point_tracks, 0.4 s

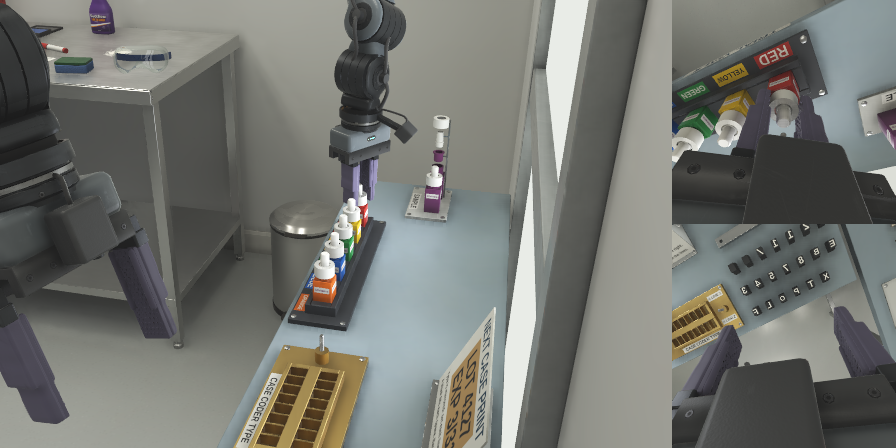R -162 95 497, 29 91 28, -49 39 -78, 94. L 39 -50 1204, -1 89 45, 74 -30 60, 27. Base. Camera 586, 1 -89 -46
0: (33.5, 200.2, 0.463)
1: (159.2, 317.9, 0.541)
2: (37.3, 406.8, 0.453)
10: (359.6, 126.0, 1.149)
11: (367.7, 189.7, 1.218)
12: (347.6, 197.3, 1.190)
base: (0.000, 0.000, 0.000)

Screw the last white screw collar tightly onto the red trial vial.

0: (33.9, 200.3, 0.464)
1: (159.4, 317.8, 0.542)
2: (37.8, 406.7, 0.453)
10: (359.7, 126.3, 1.149)
11: (368.0, 193.7, 1.204)
12: (347.4, 193.0, 1.205)
